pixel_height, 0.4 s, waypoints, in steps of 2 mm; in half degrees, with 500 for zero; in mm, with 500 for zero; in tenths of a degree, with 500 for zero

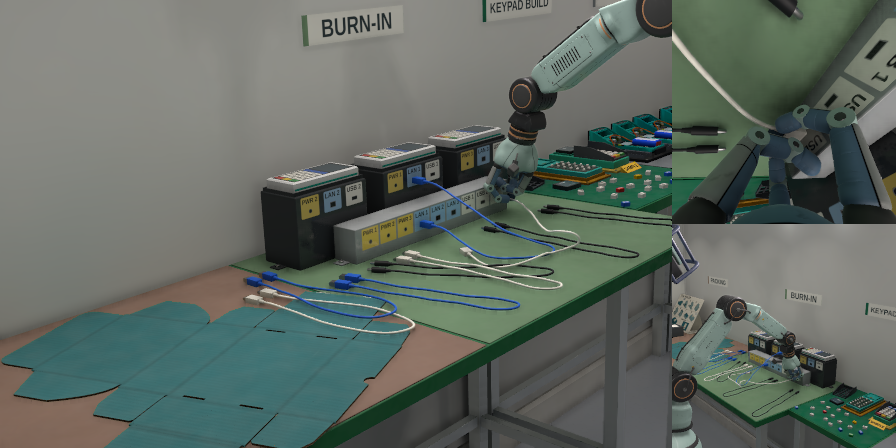R 337 512 1898, -20 96 20, -67 -28 68, 16, tips 0 28 98, 8 -5 125, -9 -6 125. Base. Camera 1338, -2 27 96, 100 6 0

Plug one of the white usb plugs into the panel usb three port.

R504202413501500500484t500500500i493508500m506506500 B500500500
